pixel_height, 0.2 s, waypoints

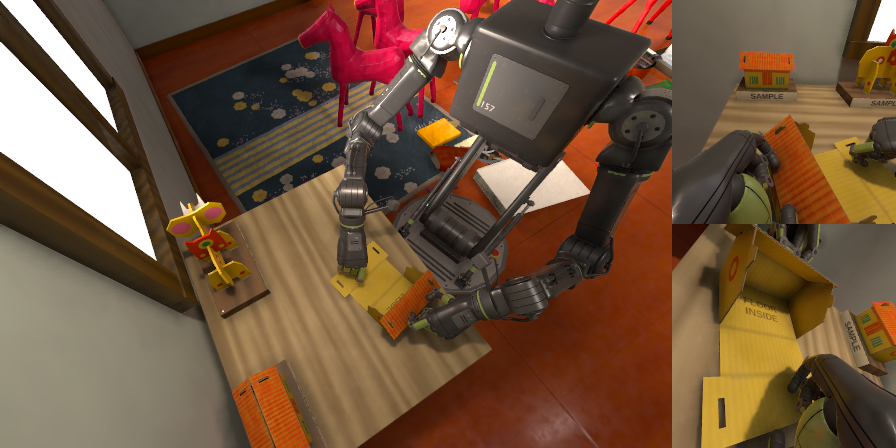R 5 798 329, -11 99 3, 8 4 -100, 28, tips 17 17 107, 16 76 108, 6 44 74, -10 40 66, -22 39 60. L 149 734 197, -44 78 45, 72 1 70, 27, tips 15 -18 106, 16 -76 107, 6 -43 74, -10 -40 66, -22 -39 59. Base. Camera 806, -5 86 50, 100 6 0

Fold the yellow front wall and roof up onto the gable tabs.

R356264013499500499497t503503498i500500500m500500500r500500500l500500500 L416303069500500500503t501502500i499498501m500500500r500500499l501500499 B500500500
